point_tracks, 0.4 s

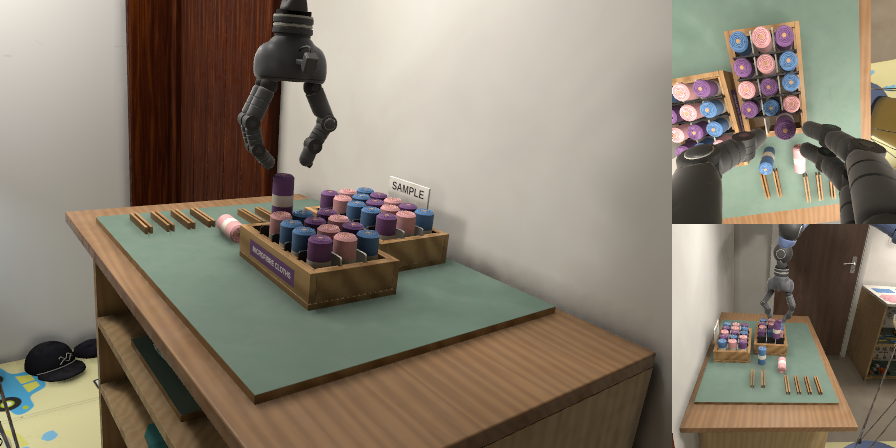R -79 -110 890, -8 96 28, -93 3 -37, 44, tips 0 -34 176, 15 33 178, -15 32 178. Base. Camera 339, 8 -96 -28
0: (289.4, 74.4, 0.856)
1: (304.4, 153.2, 0.902)
2: (265.1, 152.6, 0.878)
3: (0.000, -0.034, 0.176)
4: (0.015, 0.033, 0.178)
5: (-0.015, 0.032, 0.178)
base: (0.000, 0.000, 0.000)

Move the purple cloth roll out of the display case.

0: (289.9, 80.5, 0.858)
1: (304.7, 159.0, 0.904)
2: (265.4, 158.4, 0.880)
3: (0.000, -0.035, 0.176)
base: (0.000, 0.000, -0.001)
